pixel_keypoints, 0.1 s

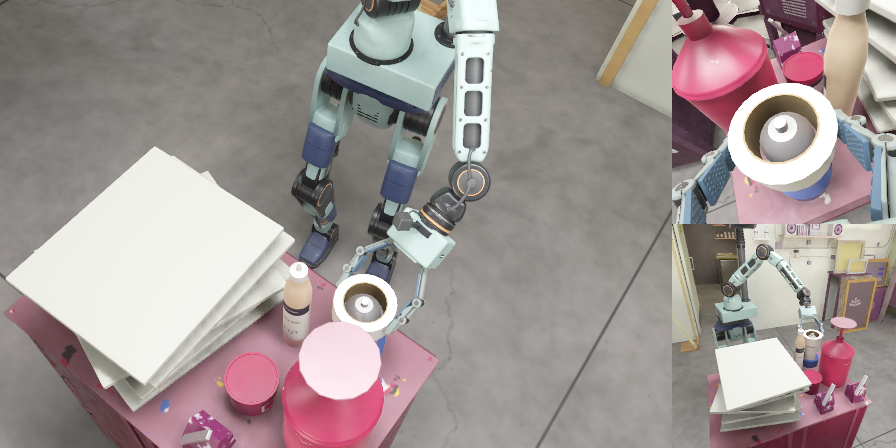R 56 142 1197, -60 77 21, -68 -63 36, 107. Camera 1259, 7 -54 -84

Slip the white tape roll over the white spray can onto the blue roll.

R569556526551665528506598524
